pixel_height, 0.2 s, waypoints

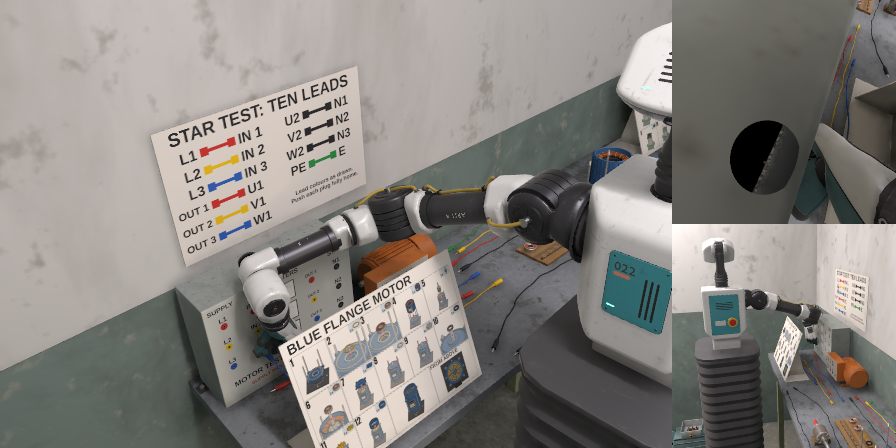R -228 905 969, -52 85 -4, 71 45 54, 6, tips 15 31 106, 18 59 109, 7 45 63, -10 43 56, -22 42 50. Base. Camera 1004, -5 52 85, 100 9 0

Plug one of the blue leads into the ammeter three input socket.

R272351117500500500506t502498500i500506499m500499505r500499504l501498506
